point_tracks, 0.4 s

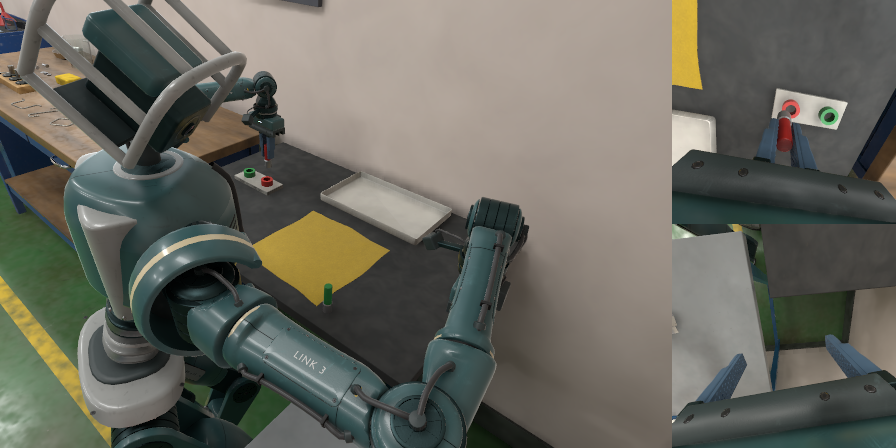R 206 171 703, -4 83 56, 53 -46 72, 110. L -208 -216 1320, -5 83 56, -74 -40 54, 17. Base. Camera 710, 4 -82 -57
0: (478.5, 271.6, 0.636)
1: (448.1, 355.1, 0.657)
2: (473.6, 304.5, 0.750)
10: (265.0, 114.3, 1.253)
11: (262.8, 150.4, 1.330)
12: (270.8, 154.3, 1.310)
base: (0.000, 0.000, 0.000)

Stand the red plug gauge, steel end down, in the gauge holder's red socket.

0: (478.6, 271.7, 0.636)
1: (448.1, 355.2, 0.657)
2: (473.7, 304.6, 0.750)
10: (265.0, 121.0, 1.269)
11: (264.6, 157.2, 1.342)
12: (268.9, 159.3, 1.331)
